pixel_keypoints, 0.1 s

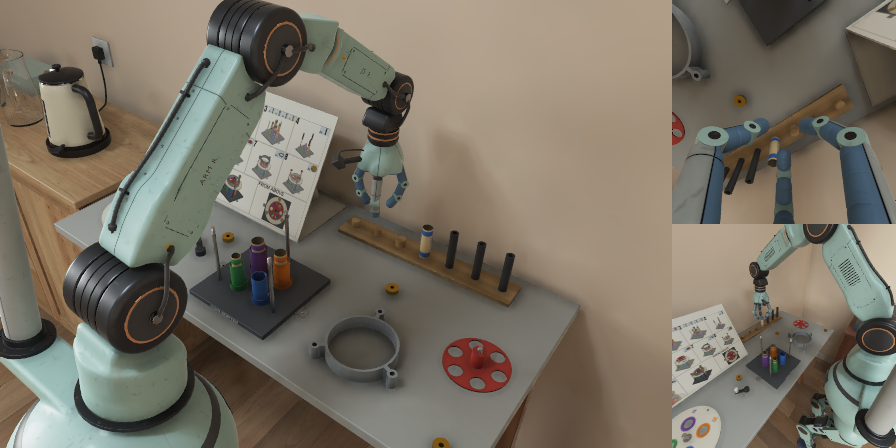R 86 -42 1213, -3 80 60, 19 -59 79, 39, tips 0 -28 146, 24 14 146, -24 14 147. Base. Camera 847, 1 -80 -59

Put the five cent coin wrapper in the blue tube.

R573399515565484515571462513t500499500i500500500m500501500
